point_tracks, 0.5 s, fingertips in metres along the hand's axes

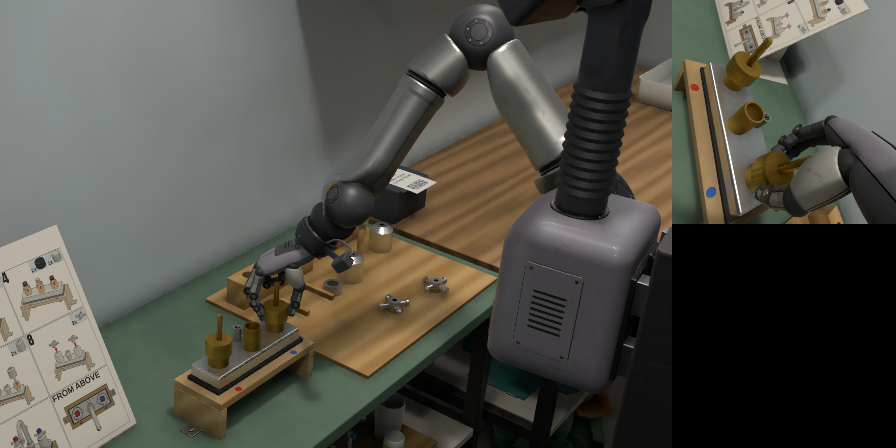R -90 125 1538, -7 90 44, -100 -8 1, 30, tips 11 17 104, 20 59 105, 6 60 105, -8 34 48. Base. Camera 928, 7 -89 -45
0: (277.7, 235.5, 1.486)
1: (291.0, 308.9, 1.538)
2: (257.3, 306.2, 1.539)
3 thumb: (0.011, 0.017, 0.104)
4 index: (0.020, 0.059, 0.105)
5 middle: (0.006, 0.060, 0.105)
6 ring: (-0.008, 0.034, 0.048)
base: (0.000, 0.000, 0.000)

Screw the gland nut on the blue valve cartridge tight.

0: (278.0, 235.4, 1.484)
1: (277.3, 313.2, 1.524)
2: (272.1, 300.9, 1.554)
3 thumb: (0.015, 0.035, 0.100)
4 index: (0.019, 0.050, 0.103)
5 middle: (0.005, 0.052, 0.103)
6 ring: (-0.008, 0.036, 0.047)
